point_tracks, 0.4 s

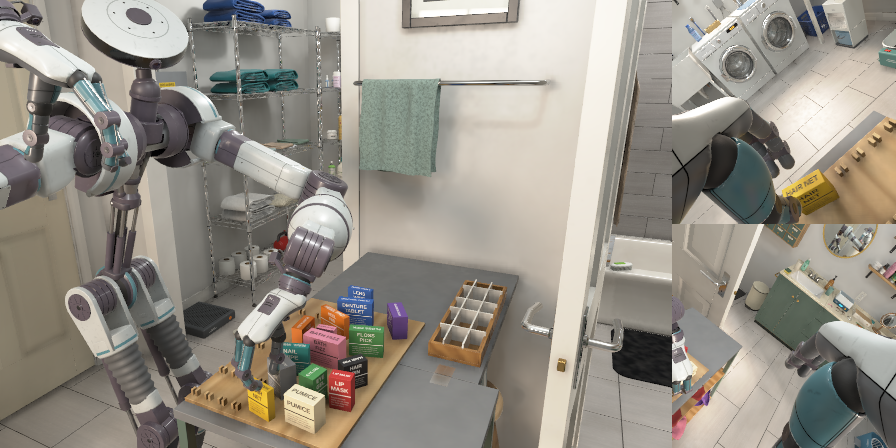R -352 -96 666, 1 95 30, 95 8 -31, 119, tips 21 -14 152, 30 130 154, 6 130 155. L -141 289 967, 1 95 30, 64 -24 73, 33, tips 21 -31 153, 34 -85 154, 9 -85 155. Base. Camera 1490, -1 -96 -29
0: (56.8, 57.5, 0.631)
1: (33.6, 149.8, 0.688)
2: (115.1, 153.7, 0.645)
3: (0.021, -0.014, 0.152)
4: (0.030, 0.130, 0.154)
5: (0.006, 0.130, 0.155)
10: (259.1, 316.2, 0.930)
11: (272.6, 365.3, 0.986)
12: (252.1, 377.7, 0.947)
13: (0.021, -0.031, 0.153)
14: (0.034, -0.085, 0.154)
15: (0.009, -0.085, 0.155)
base: (0.000, 0.000, 0.000)

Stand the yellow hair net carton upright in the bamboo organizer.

0: (56.7, 57.6, 0.631)
1: (33.5, 149.8, 0.688)
2: (115.0, 153.7, 0.645)
10: (258.4, 317.9, 0.932)
11: (271.9, 366.9, 0.987)
12: (251.5, 379.5, 0.948)
13: (0.022, -0.031, 0.153)
15: (0.009, -0.086, 0.155)
